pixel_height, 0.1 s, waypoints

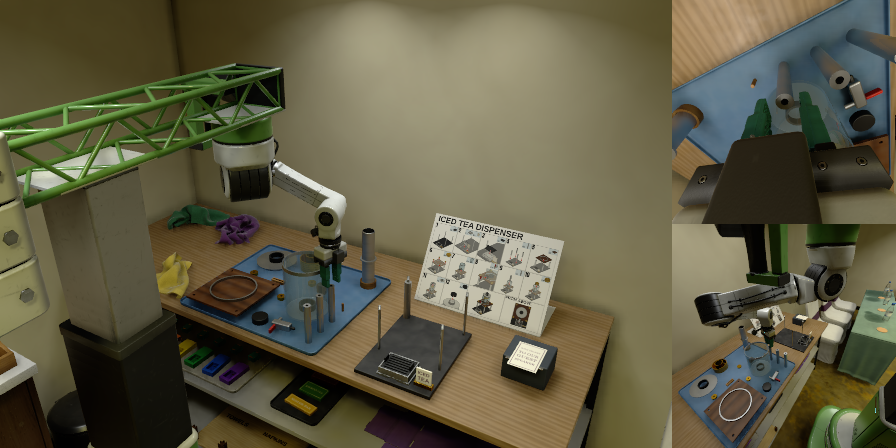R -32 919 1566, 0 100 0, -73 0 -69, 35. Base. Camera 1073, -1 42 91, 100 2 0

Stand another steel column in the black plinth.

R330285132500500500500 B500500500
